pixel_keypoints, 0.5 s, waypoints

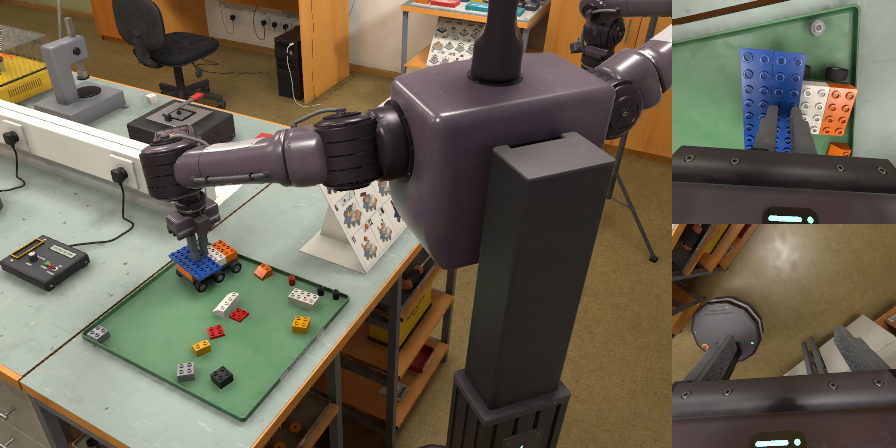R 581 -245 1495, 2 82 57, 95 -20 25, 110. L -316 65 1483, 2 82 58, 72 -41 56, 13. Base. Camera 970, -3 -82 -57

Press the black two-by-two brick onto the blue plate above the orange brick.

R756268500721349500768335500 L355473496369533496357542496 B500500500
